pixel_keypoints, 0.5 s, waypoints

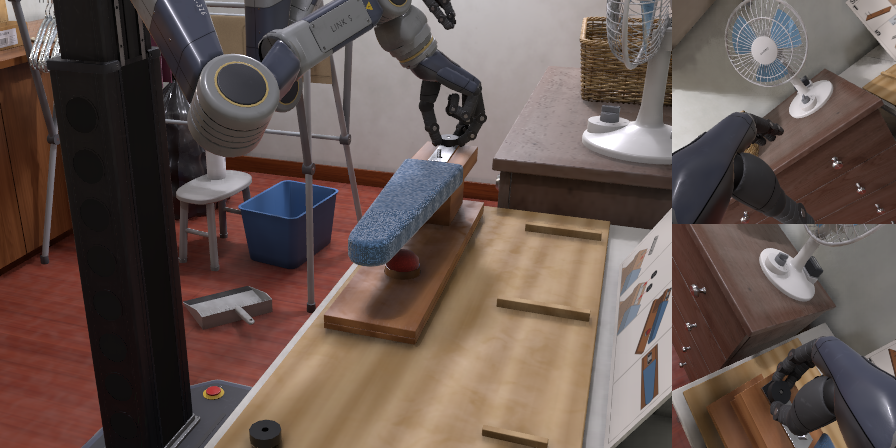R 170 -133 1170, 1 92 39, 98 -8 16, 20, tips 12 29 124, 25 62 125, 5 64 125, -10 43 56, -22 42 51. L 154 -360 1451, 33 91 26, -88 19 45, 96, tips 15 12 123, 21 -106 124, 4 -106 125, -13 -107 122, -28 -104 102. Base. Camera 477, -1 -92 -39

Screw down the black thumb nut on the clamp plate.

R616246499603366501619365496t509530488i496486495m500484493r500500500l500500500 L561129500 B500500500
